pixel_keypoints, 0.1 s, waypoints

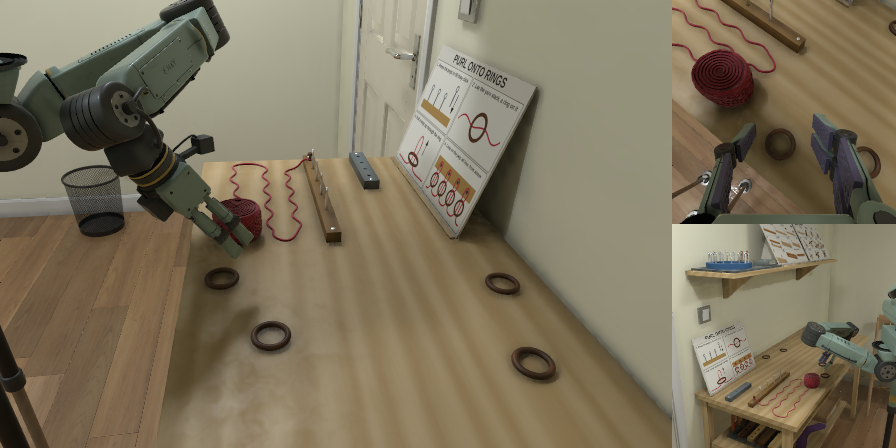R -176 16 739, 39 57 72, 74 27 -62, 70. Base. Camera 462, 4 -87 -49

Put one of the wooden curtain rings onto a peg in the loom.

R339472524370528520404554522 B500500500
